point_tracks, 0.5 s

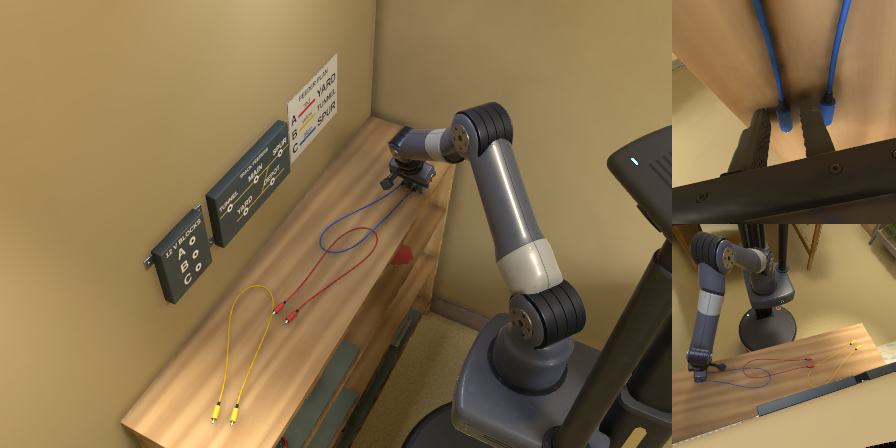R 215 -102 1779, 20 40 89, -84 -40 37, 29. Base. Camera 1235, 0 -69 -73
0: (410.1, 164.1, 1.672)
1: (422.7, 188.8, 1.770)
2: (406.8, 182.0, 1.788)
base: (0.000, 0.000, 0.000)

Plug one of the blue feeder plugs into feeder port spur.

0: (410.9, 163.2, 1.673)
1: (418.8, 186.3, 1.776)
2: (412.2, 183.5, 1.784)
base: (0.000, 0.000, 0.001)
